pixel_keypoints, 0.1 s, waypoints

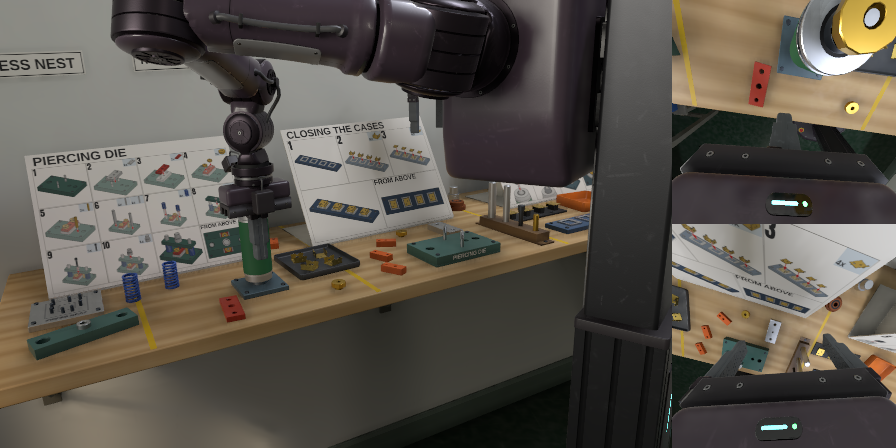R 230 -247 1335, 5 96 27, 65 -24 72, 110. L -130 48 919, 5 96 28, 86 -18 47, 0. Base. Camera 399, -5 -96 -28

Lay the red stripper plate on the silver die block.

R590278500576356500603348500 L414442501436538511404550490 B500500500
